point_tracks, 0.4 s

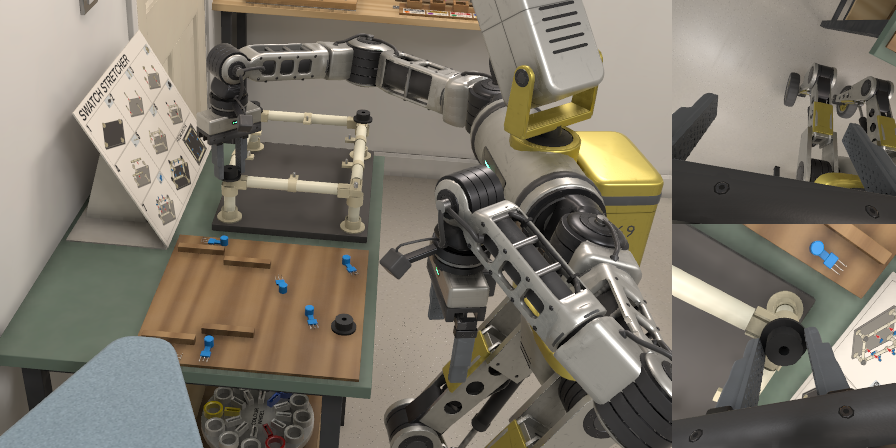R -200 -104 1648, -5 85 53, -78 30 -55, 36. L 139 145 1095, -5 85 53, -11 -53 84, 110. Base. Camera 920, 5 -85 -53
0: (228.0, 109.3, 1.584)
1: (241.4, 163.9, 1.663)
2: (216.0, 171.7, 1.632)
10: (458.0, 260.2, 1.031)
11: (435.1, 307.3, 1.149)
12: (457.9, 374.5, 1.040)
base: (0.000, 0.000, 0.000)

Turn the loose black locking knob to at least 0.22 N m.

0: (227.9, 109.4, 1.584)
1: (229.7, 160.7, 1.672)
2: (227.8, 175.0, 1.624)
10: (458.1, 260.2, 1.031)
11: (435.1, 307.3, 1.149)
12: (457.9, 374.5, 1.040)
